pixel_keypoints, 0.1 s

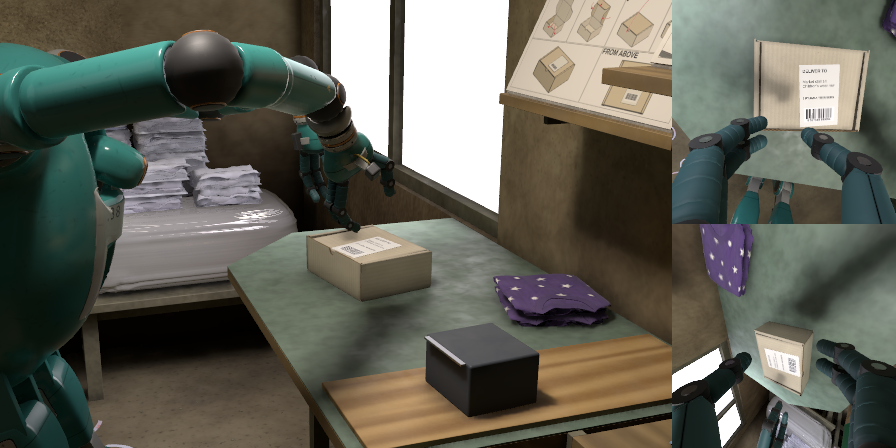R 56 -31 1458, 33 68 66, -74 62 -27, 71, tips 0 -45 146, 12 43 147, -12 44 147. L -18 -57 1684, 21 94 28, 49 15 -86, 37, tips 0 28 146, 12 -26 147, -12 -26 147. Base. Camera 571, 0 -96 -27

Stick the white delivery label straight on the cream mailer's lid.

R509393500552444501511497500t500500500i500500500m500500500 L457347530483434521468434527t500504500i500496500m500496500 B500500500
